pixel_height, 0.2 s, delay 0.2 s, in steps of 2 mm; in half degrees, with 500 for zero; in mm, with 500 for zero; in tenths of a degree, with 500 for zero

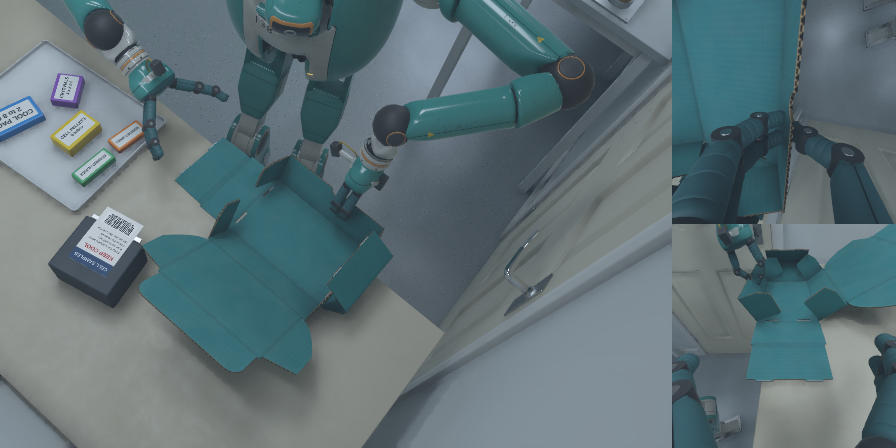R -109 1016 669, 72 41 -55, -60 -1 -80, 126, tips 0 -92 134, 12 92 136, -12 91 136. L 197 1063 539, -19 95 -23, 59 30 75, 0, tips 0 9 145, 12 -5 146, -12 -6 146. Base. Camera 1963, 15 89 42, 99 -17 0

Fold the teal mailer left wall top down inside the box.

R190141461508479512500t500489491i500510493m500511493 L339198450501498499500t500479488i500517491m500517491 B500500500
